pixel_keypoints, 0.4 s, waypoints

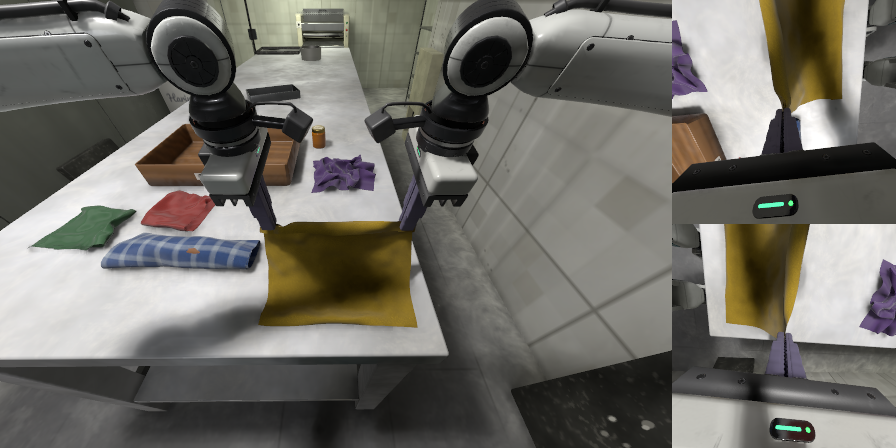R 130 -4 408, 0 58 81, 0 -81 58, 2. L -124 -5 408, 0 58 82, 0 82 -58, 2. Base. Head 0 45. Camera 427, 0 -71 -71

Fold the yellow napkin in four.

R583423607565500581563484585 L419422607435500581438483585 E499500
